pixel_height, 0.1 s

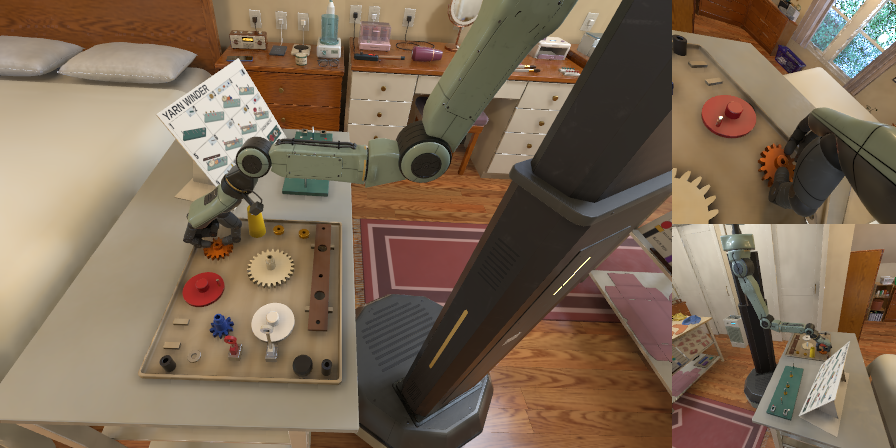R -263 610 528, 0 100 0, -97 0 -23, 12, tips 22 34 128, 23 79 130, 8 52 90, -13 48 80. Base. Camera 630, 4 70 71, 100 -5 0

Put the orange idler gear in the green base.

R217244020500500500499t500502500i500498500m500500499r500500499 B500500500
